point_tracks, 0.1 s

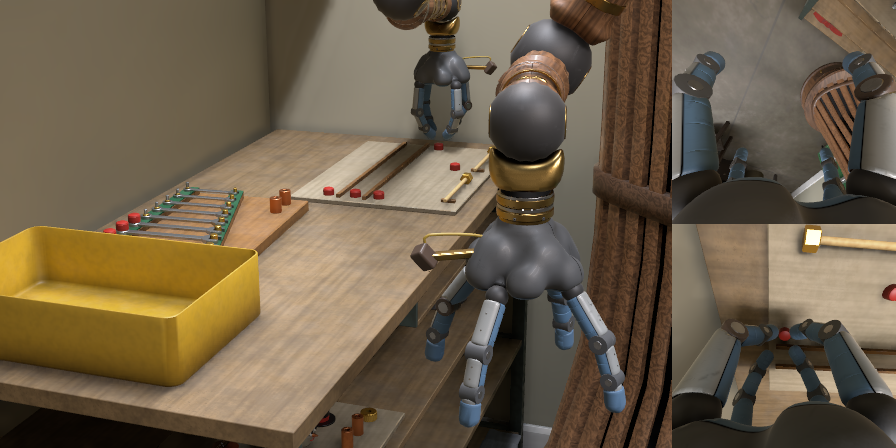R 236 -213 2512, 2 95 31, -89 16 -43, 30, tips 0 -25 179, 25 0 179, 0 25 179, -37 0 178. L 203 163 1233, 3 95 32, -80 -17 57, 195, tips 0 110 179, 110 0 179, 0 -110 179, -110 0 179. Base. Camera 653, -2 -95 -32
0: (440.7, 75.6, 2.475)
1: (449.4, 127.1, 2.523)
2: (430.7, 129.8, 2.502)
3: (0.000, -0.025, 0.179)
4: (0.025, 0.000, 0.179)
5: (0.000, 0.025, 0.179)
6: (-0.037, 0.000, 0.178)
10: (522.2, 268.8, 1.194)
11: (435.9, 347.5, 1.294)
12: (611.4, 395.6, 1.171)
13: (0.000, 0.110, 0.179)
14: (0.110, 0.000, 0.179)
15: (0.000, -0.110, 0.179)
16: (-0.110, 0.000, 0.179)
base: (0.000, 0.000, 0.000)

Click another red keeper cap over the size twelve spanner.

0: (440.6, 76.0, 2.475)
1: (449.3, 127.4, 2.524)
2: (430.8, 130.2, 2.502)
4: (0.025, 0.000, 0.178)
5: (0.000, 0.024, 0.179)
6: (-0.043, 0.000, 0.178)
10: (522.3, 268.6, 1.194)
11: (435.9, 347.3, 1.294)
12: (611.4, 395.5, 1.171)
